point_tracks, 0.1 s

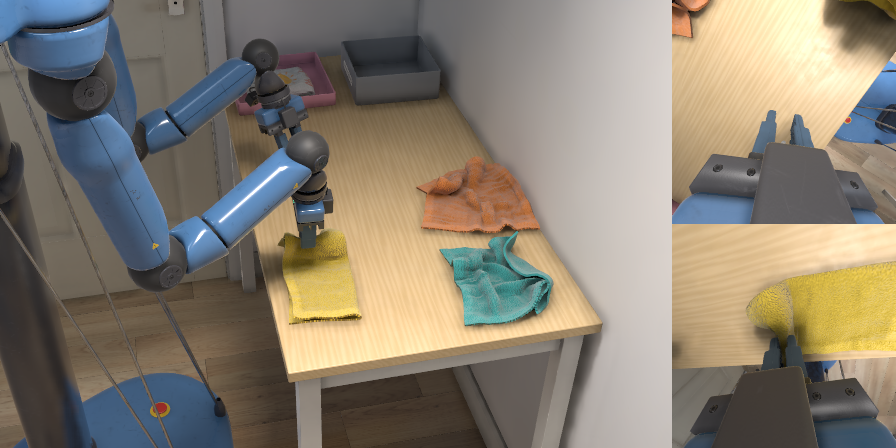R -55 27 1682, -3 68 73, 16 73 -67, 11. L -84 -142 1854, 31 86 40, -83 45 -34, 24. Base. Camera 1093, 0 -80 -60
0: (306.6, 193.1, 1.594)
1: (305.3, 231.3, 1.692)
2: (307.5, 243.1, 1.671)
10: (276.5, 103.7, 1.807)
11: (286.7, 160.2, 1.847)
12: (304.1, 151.4, 1.862)
base: (0.000, 0.000, 0.000)

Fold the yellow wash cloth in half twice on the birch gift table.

0: (307.9, 194.6, 1.569)
1: (306.3, 230.4, 1.670)
2: (308.3, 242.1, 1.653)
10: (276.5, 103.7, 1.806)
11: (286.6, 160.2, 1.847)
12: (304.0, 151.4, 1.862)
